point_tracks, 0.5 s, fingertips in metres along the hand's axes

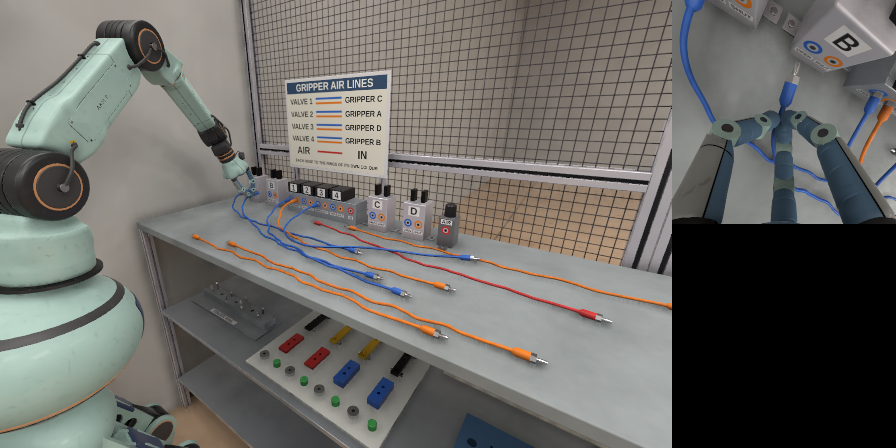R -325 -115 1188, 33 75 58, 77 14 -62, 0, tips 0 -14 147, 7 0 149, -2 1 148. Base. Camera 366, -2 -94 -34
0: (232.0, 165.4, 1.118)
1: (246.9, 192.3, 1.194)
2: (250.1, 192.8, 1.182)
3 thumb: (0.000, -0.014, 0.147)
4 index: (0.007, 0.000, 0.149)
5 middle: (-0.002, 0.001, 0.148)
base: (0.000, 0.000, 0.000)

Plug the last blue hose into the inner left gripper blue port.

0: (233.7, 167.7, 1.128)
1: (248.4, 193.7, 1.208)
2: (252.9, 194.7, 1.187)
3 thumb: (0.000, 0.000, 0.140)
4 index: (-0.017, -0.010, 0.134)
5 middle: (0.017, -0.010, 0.134)
